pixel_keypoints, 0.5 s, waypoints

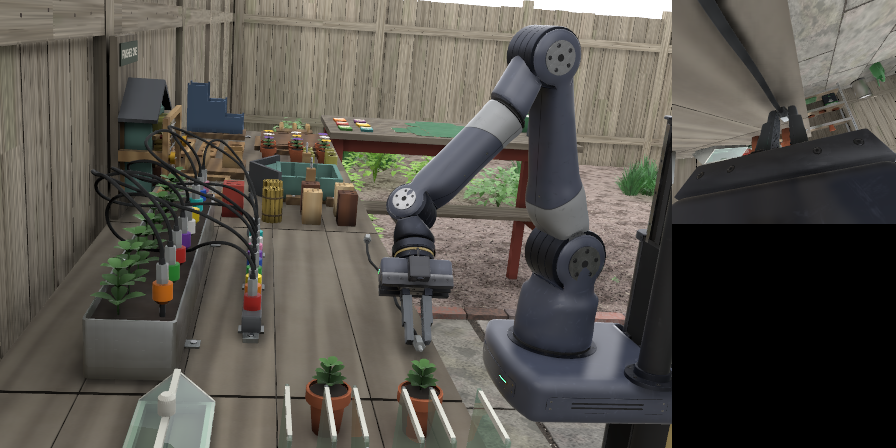R 124 168 1124, -1 86 -51, 100 5 6, 15. Base. Camera 472, 7 -96 -26

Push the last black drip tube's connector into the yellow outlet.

R562482496555590514567593517 B500500500
